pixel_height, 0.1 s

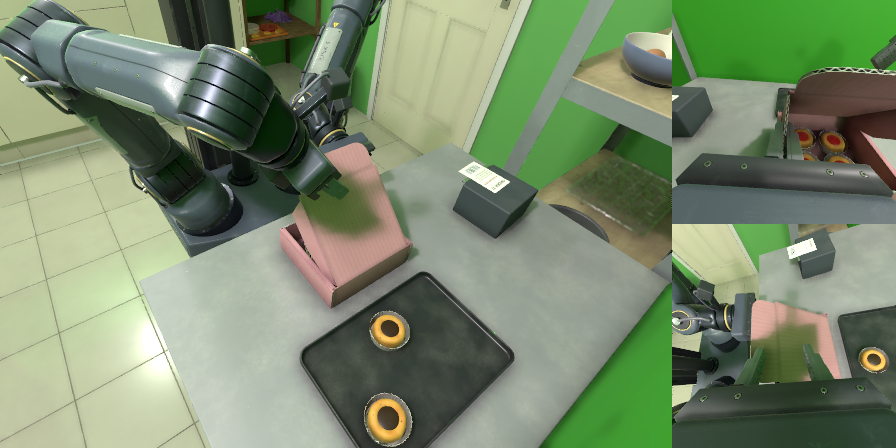R 10 327 407, 43 75 49, 59 18 -79, 54. L 97 425 488, 57 27 -78, -81 1 -58, 2. Base. Camera 524, 5 72 69, 100 -7 0

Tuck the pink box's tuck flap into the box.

R324177182500501499500 L372193098501500501498 B500500500
